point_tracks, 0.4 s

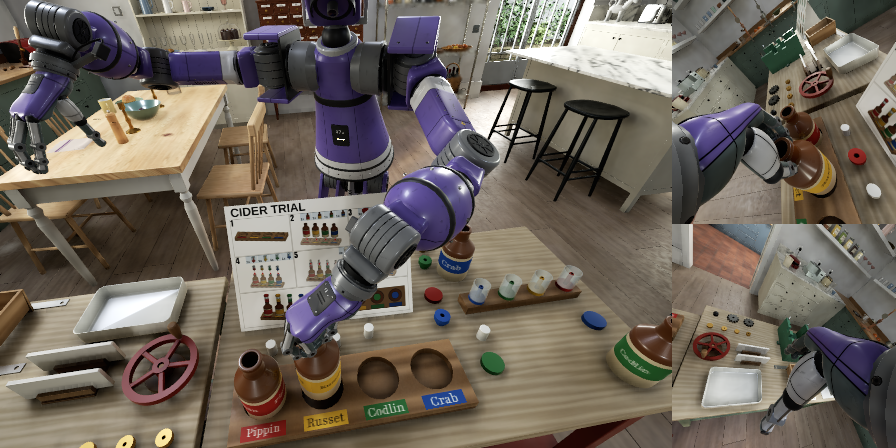R -510 -137 576, 3 78 62, -36 59 -72, 96, tips 15 -12 123, 21 106 124, 4 106 125, -13 107 122. L -33 191 487, 3 78 62, 92 -27 29, 28, tips 17 -26 124, 27 -68 125, 6 -69 125, -10 -43 55. Base. Camera 643, -4 -78 -62
0: (28.9, 85.8, 0.502)
1: (98.6, 140.4, 0.618)
2: (38.4, 165.8, 0.534)
3: (0.015, -0.012, 0.123)
4: (0.021, 0.106, 0.124)
5: (0.004, 0.106, 0.125)
6: (-0.013, 0.107, 0.122)
10: (308.2, 293.5, 0.412)
11: (328.2, 334.6, 0.494)
12: (300.8, 345.9, 0.480)
13: (0.017, -0.026, 0.124)
14: (0.027, -0.068, 0.125)
15: (0.006, -0.069, 0.125)
16: (-0.010, -0.043, 0.055)
base: (0.000, 0.000, 0.000)

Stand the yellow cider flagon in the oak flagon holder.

0: (29.4, 85.9, 0.502)
1: (98.9, 140.5, 0.619)
2: (38.8, 165.9, 0.535)
10: (309.2, 293.0, 0.413)
11: (324.9, 335.8, 0.492)
12: (305.8, 343.7, 0.483)
13: (0.022, -0.071, 0.101)
14: (0.020, -0.041, 0.114)
15: (0.005, -0.046, 0.114)
